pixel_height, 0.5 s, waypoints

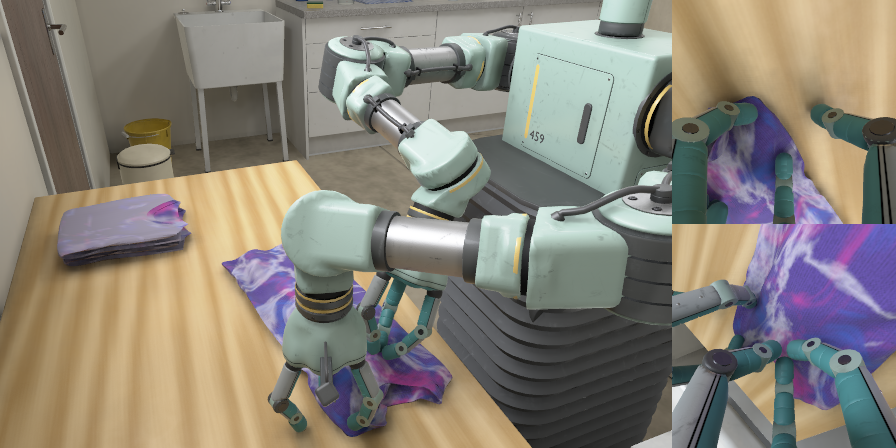R 58 462 514, -35 87 -36, 81 47 35, 6, tips 0 -11 147, 10 6 146, -9 6 146. L -13 492 440, 0 100 0, -84 0 -54, 56, tips 0 36 146, 31 -17 147, -32 -18 146. Base. Camera 509, 0 49 87, 100 0 0

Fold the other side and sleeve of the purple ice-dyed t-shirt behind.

R381354030500500500499t500501500i499500501m500500500 L325407015500500500501t500501500i501500500m500500500
